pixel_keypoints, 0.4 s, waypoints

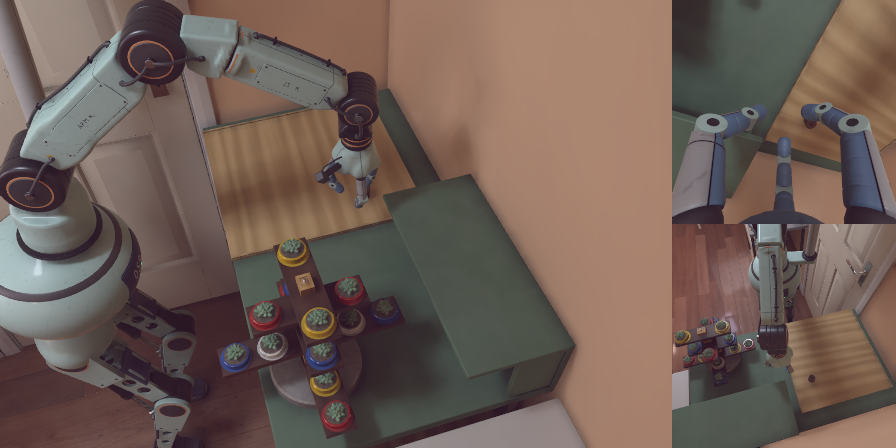R 39 -69 1310, 1 59 81, -23 -79 57, 45, tips 0 -31 147, 27 15 146, -26 15 147. Base. Camera 1130, -4 -65 -76

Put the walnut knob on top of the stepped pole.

R536394610534449620520410605t500500500i500500500m500500500
